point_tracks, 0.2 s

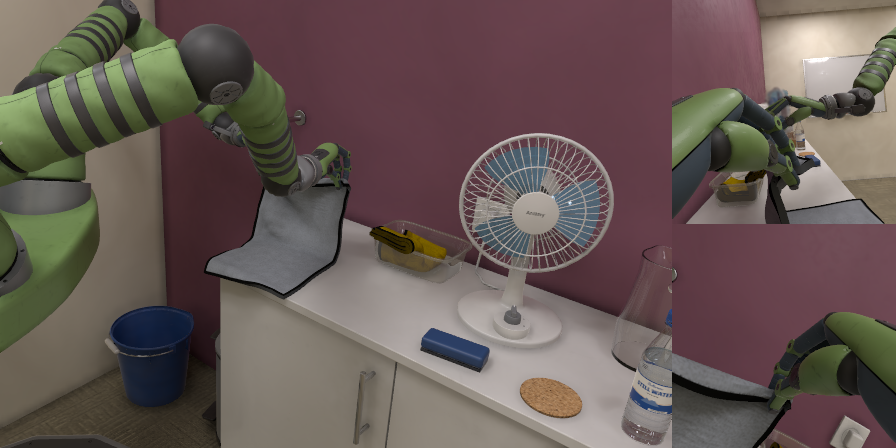R 7 -96 1378, 35 41 84, 41 -87 25, 3, tips 16 35 146, 24 51 143, 7 54 143. L -179 -136 1474, 24 83 -50, -71 51 49, 0, tips 15 -35 146, 23 -49 143, 6 -51 144. Camera 1429, 7 -92 -38
0: (318.2, 153.9, 1.277)
1: (336.0, 184.9, 1.375)
2: (340.1, 176.3, 1.381)
3: (0.016, 0.035, 0.146)
4: (0.024, 0.051, 0.143)
5: (0.007, 0.054, 0.143)
10: (252.7, 129.9, 1.535)
11: (258.7, 169.2, 1.479)
12: (264.0, 164.7, 1.469)
13: (0.015, -0.035, 0.146)
14: (0.023, -0.049, 0.143)
15: (0.006, -0.051, 0.144)

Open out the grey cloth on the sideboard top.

0: (317.3, 159.8, 1.279)
1: (335.5, 189.8, 1.377)
2: (339.1, 182.3, 1.382)
3: (0.017, 0.056, 0.143)
4: (0.021, 0.040, 0.139)
5: (0.006, 0.047, 0.140)
10: (251.6, 133.8, 1.534)
11: (257.4, 173.3, 1.479)
12: (262.7, 168.8, 1.469)
13: (0.016, -0.056, 0.143)
14: (0.021, -0.039, 0.138)
15: (0.006, -0.045, 0.140)
